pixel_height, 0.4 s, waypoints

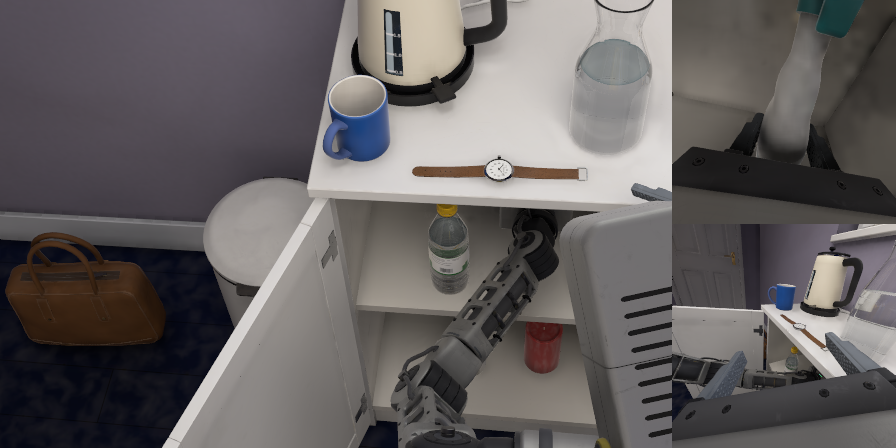R 227 1076 758, -80 14 58, 52 -33 79, 110. L 181 1390 1112, 15 26 95, 99 -1 -16, 55. Camera 1503, -9 80 60, 99 11 0

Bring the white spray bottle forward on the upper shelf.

R620234427500500500500 L533219115501500500490
